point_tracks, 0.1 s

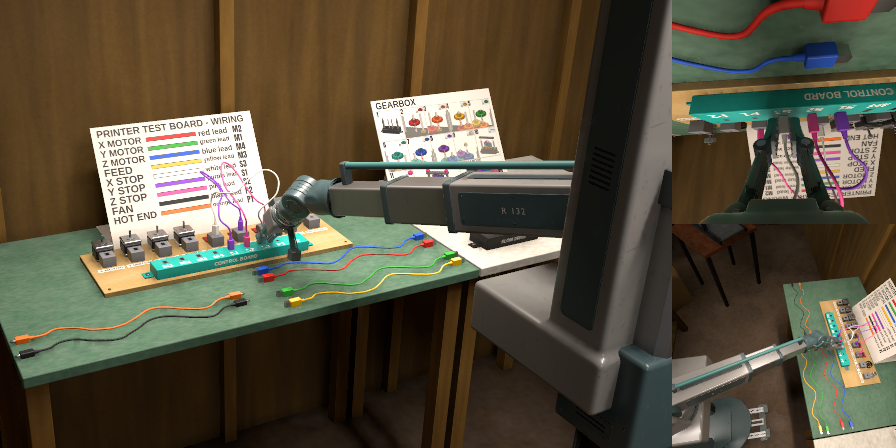R -165 30 1997, -41 39 82, -86 13 -49, 13. Base. Camera 1691, 4 -92 -40
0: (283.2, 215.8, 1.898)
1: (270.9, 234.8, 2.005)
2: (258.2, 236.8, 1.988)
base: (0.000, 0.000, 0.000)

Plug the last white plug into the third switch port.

0: (283.0, 215.5, 1.896)
1: (273.4, 233.7, 2.007)
2: (254.9, 236.6, 1.983)
